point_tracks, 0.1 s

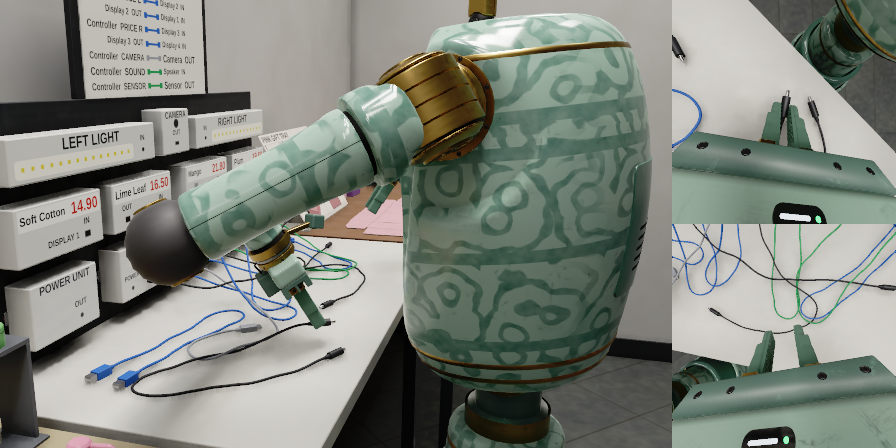R 79 -40 1410, -53 84 15, -9 -23 97, 28. L -33 151 1057, 48 82 32, 27 20 -94, 11. Base. Camera 425, 0 -98 -22
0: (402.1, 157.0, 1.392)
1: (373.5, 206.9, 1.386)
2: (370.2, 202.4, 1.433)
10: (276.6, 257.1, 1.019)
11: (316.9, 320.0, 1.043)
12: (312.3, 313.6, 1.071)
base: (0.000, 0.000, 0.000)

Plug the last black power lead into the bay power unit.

10: (276.1, 251.6, 1.017)
11: (315.9, 313.6, 1.046)
12: (312.9, 309.5, 1.064)
